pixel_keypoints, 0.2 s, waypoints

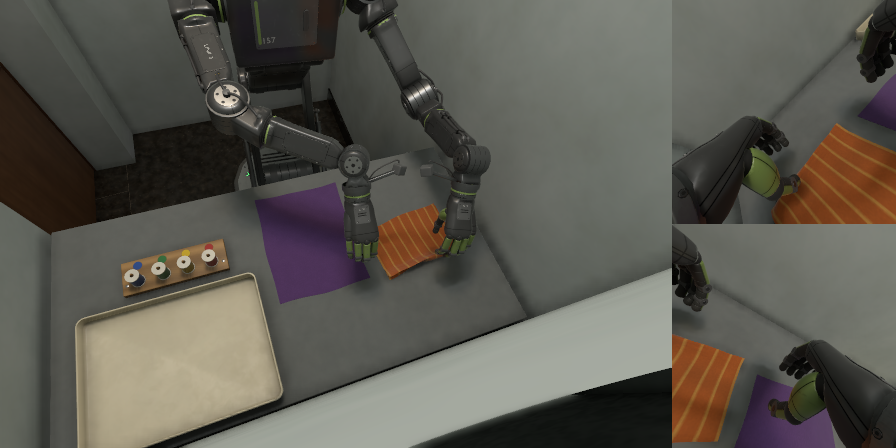R 73 50 886, -1 51 86, 18 85 -50, 46, tips 15 16 124, 21 77 126, 4 77 125, -12 77 122, -28 79 109. L 266 42 915, -16 50 85, -4 -86 51, 45, tips 15 -16 124, 21 -77 125, 4 -77 125, -13 -78 121, -27 -80 109. Base. Camera 1703, 9 -45 -89

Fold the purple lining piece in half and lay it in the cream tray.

R505484499501501503507542495t501493500i500508500m500507500r500508500l501506500 L594473503574491507578532499t499507500i500492500m500492500r500492500l500493500 B500500500
